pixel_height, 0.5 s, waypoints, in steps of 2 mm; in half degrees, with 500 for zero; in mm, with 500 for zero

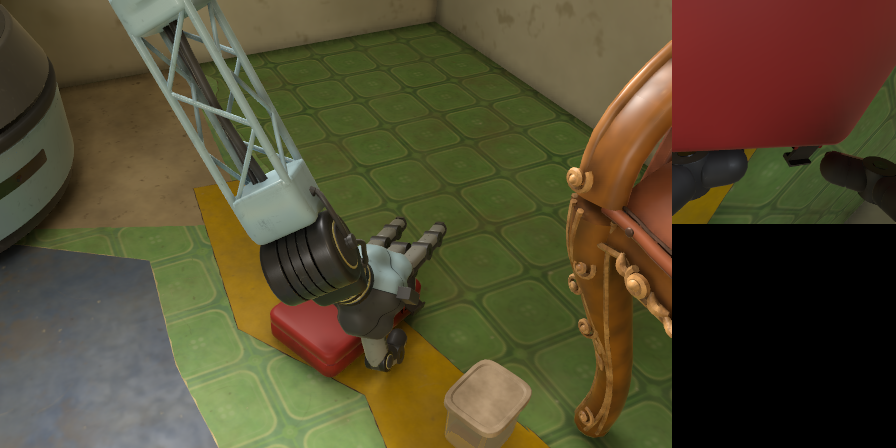R 104 673 636, 45 77 45, 21 -58 79, 48, tips 0 -37 159, 30 125 157, 0 35 160, -30 122 159. Camera 716, 1 63 78, 100 -1 0

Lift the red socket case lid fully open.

R400316020500500500501t500500499i500499501m500500500r500504496
